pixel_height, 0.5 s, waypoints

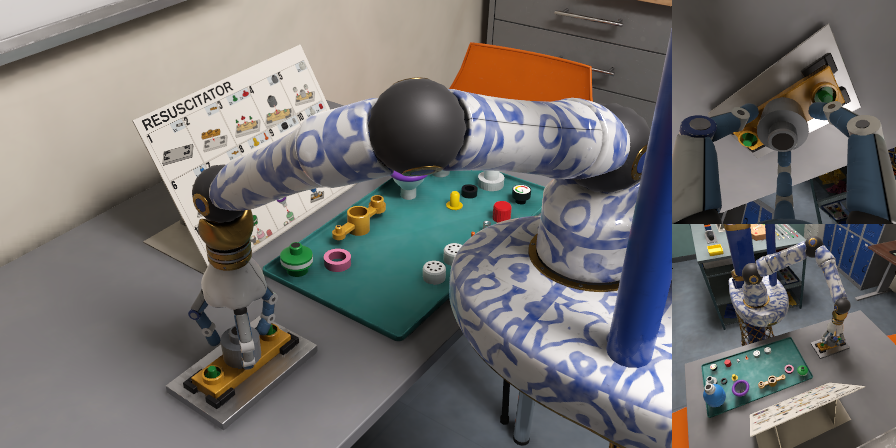R -165 771 868, 0 100 0, 97 0 -23, 66, tips 0 -41 146, 36 19 147, -35 21 147. Base. Camera 833, -2 55 83, 100 3 0

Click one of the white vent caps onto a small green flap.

R245311110500494500499t500500500i499501500m500500500 B500500500
